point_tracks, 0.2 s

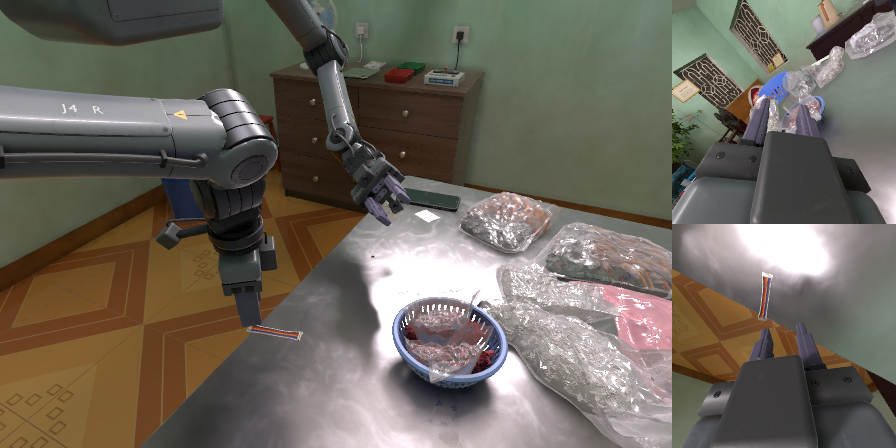R -126 121 612, 1 80 60, 18 59 -79, 36. L 97 -29 720, 19 46 -87, -62 74 26, 40. Base. Camera 526, -1 -85 -52
0: (237.6, 241.9, 0.541)
1: (249.5, 291.4, 0.634)
2: (250.0, 319.6, 0.590)
10: (372.5, 180.4, 0.824)
11: (379.6, 219.0, 0.728)
12: (402.4, 193.1, 0.712)
base: (0.000, 0.000, 0.000)

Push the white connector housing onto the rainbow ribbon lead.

0: (255.2, 249.0, 0.577)
1: (267.6, 297.4, 0.668)
2: (261.0, 323.9, 0.622)
10: (361.0, 183.9, 0.832)
11: (376.5, 220.8, 0.736)
12: (400.9, 196.9, 0.731)
